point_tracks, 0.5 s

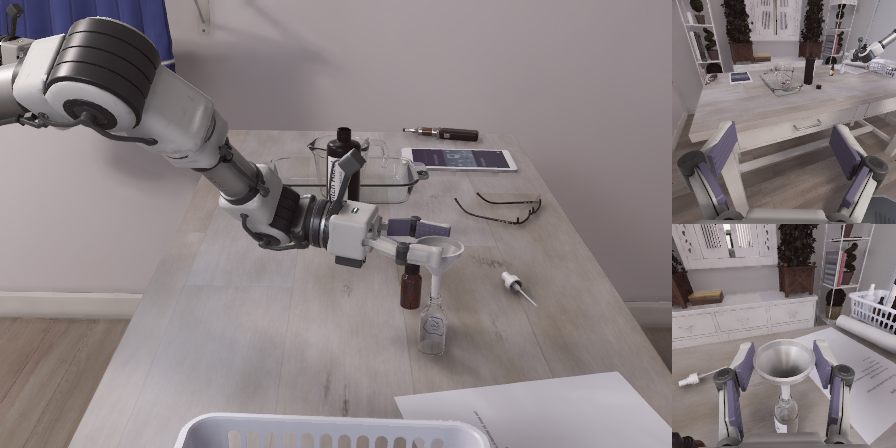R 128 26 1014, 96 18 -20, -26 37 -89, 62. L -596 -353 1746, 92 23 -32, -39 37 -84, 96. Camera 1452, 1 -92 -39
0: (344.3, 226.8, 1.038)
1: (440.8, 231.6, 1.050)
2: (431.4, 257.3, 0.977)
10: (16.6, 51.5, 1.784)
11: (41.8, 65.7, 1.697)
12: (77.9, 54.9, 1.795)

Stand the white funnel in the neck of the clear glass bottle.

0: (343.9, 245.8, 1.049)
1: (439.0, 251.3, 1.059)
2: (430.2, 276.2, 0.991)
10: (16.5, 51.5, 1.784)
11: (41.7, 65.7, 1.697)
12: (77.9, 54.9, 1.795)
